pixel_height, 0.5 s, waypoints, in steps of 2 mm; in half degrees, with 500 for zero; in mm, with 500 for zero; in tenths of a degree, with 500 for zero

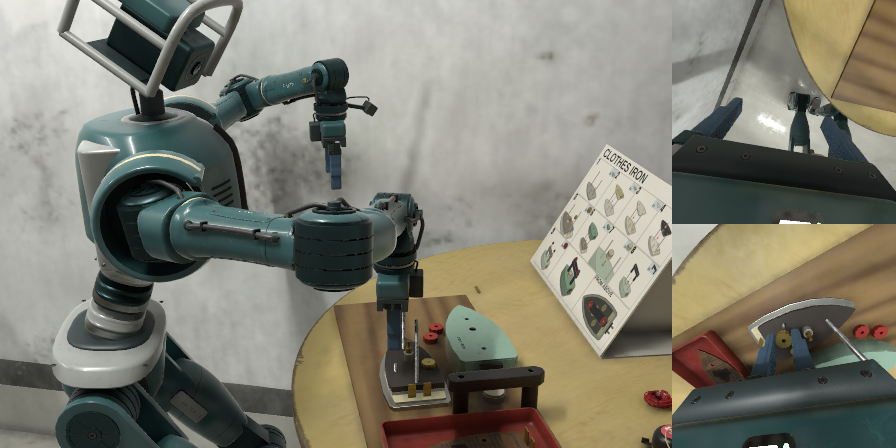R 72 591 1075, 0 100 0, 12 0 99, 21. L -22 458 1538, 0 100 1, 10 1 -99, 110. Base. Camera 1467, -1 35 94, 100 4 0

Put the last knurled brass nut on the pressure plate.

R395346430500490500479 L332174504499500500500 B500500500
